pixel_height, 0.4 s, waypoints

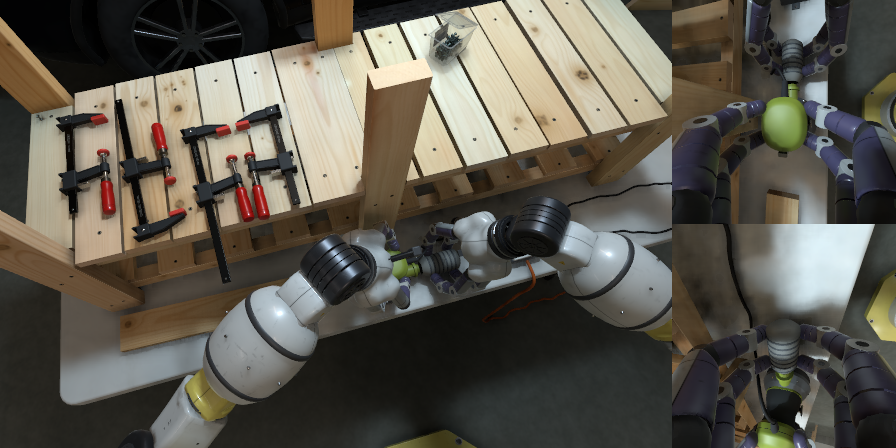R 247 1003 338, -31 94 12, 25 21 -95, 43, tips 29 -35 234, 29 34 233, -29 34 233, -29 -35 233. L 93 915 298, 33 89 30, 25 22 -94, 60, tips 30 44 234, 29 -41 233, -29 -42 234, -29 41 233. Camera 1047, -3 91 41, 100 3 0

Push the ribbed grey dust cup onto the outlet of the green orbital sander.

R440261046500500500485t500523493i500468488m500467488r500533488 L386266134500499500485t500479494i500528491m500530490r500472491
